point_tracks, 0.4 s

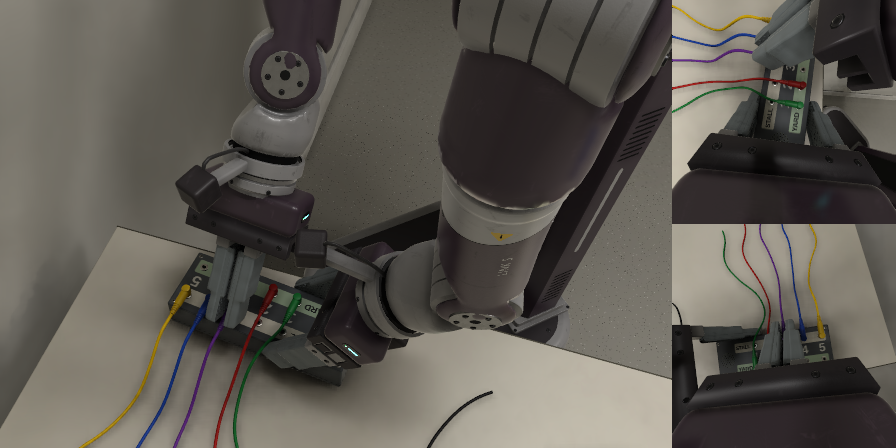R -98 76 677, -26 91 33, -93 -33 19, 7. L -37 92 704, -63 24 74, 37 -74 56, 65. Camera 1460, 5 -58 -81
0: (256.2, 184.4, 0.637)
1: (240.3, 311.5, 0.674)
2: (213.5, 301.0, 0.679)
10: (381.2, 298.9, 0.615)
11: (313.4, 284.9, 0.727)
12: (277.4, 357.9, 0.680)

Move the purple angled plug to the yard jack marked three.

0: (262.4, 161.7, 0.634)
1: (242.4, 289.2, 0.672)
2: (222.4, 281.5, 0.676)
10: (378.0, 301.3, 0.620)
11: (310.9, 292.4, 0.731)
12: (279.7, 356.3, 0.690)
